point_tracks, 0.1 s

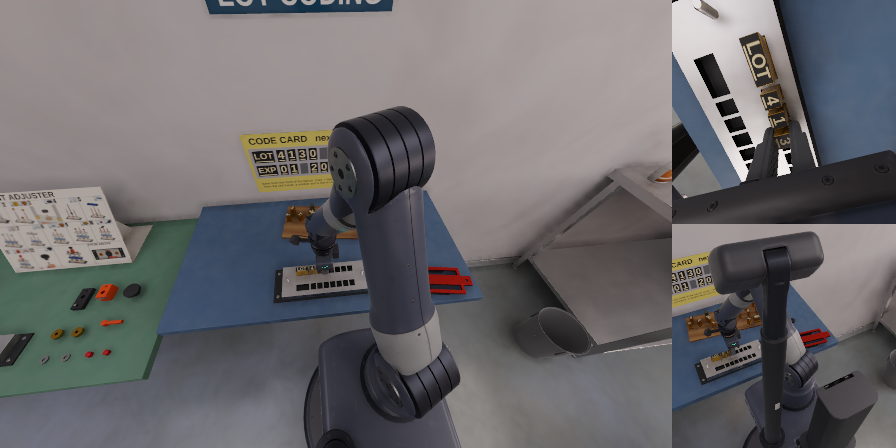R -37 145 743, 0 64 77, -11 -76 64, 15. Base. Head -6 50. Camera 713, 0 -64 -77
0: (322.3, 246.6, 0.651)
1: (324.3, 271.6, 0.732)
2: (323.5, 262.2, 0.754)
base: (0.000, 0.000, 0.000)
head: (-0.109, 0.879)

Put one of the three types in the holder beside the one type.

0: (322.5, 247.2, 0.654)
1: (324.2, 270.0, 0.739)
2: (323.8, 264.6, 0.752)
